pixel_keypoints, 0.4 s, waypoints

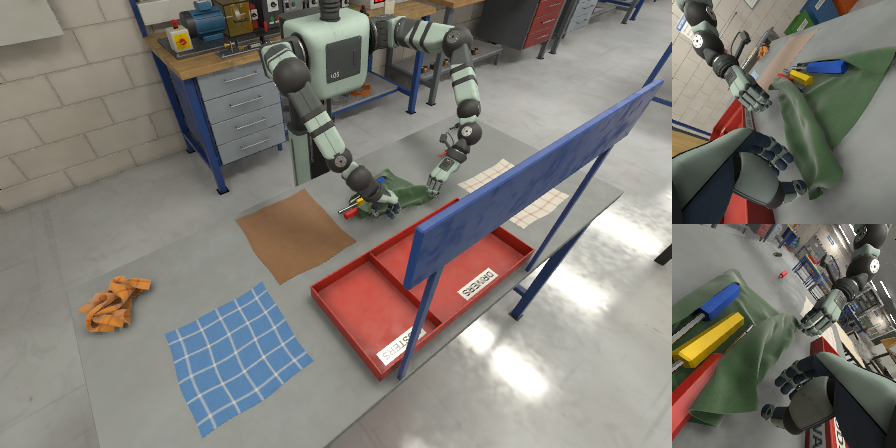R 145 -32 1052, 1 70 71, 92 -29 27, 25, tips 13 20 104, 18 58 105, 4 58 105, -11 58 102. L 325 -113 1125, 1 70 72, 77 -47 44, 25, tips 13 -21 105, 18 -58 105, 3 -58 105, -10 -58 102. Base. Camera 770, -1 -69 -72

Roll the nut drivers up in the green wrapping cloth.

R545438526536485525547480523t500499500i500500500m500500501r500500500 L602410514599450511593457515t500500500i500499500m500500499r500500500
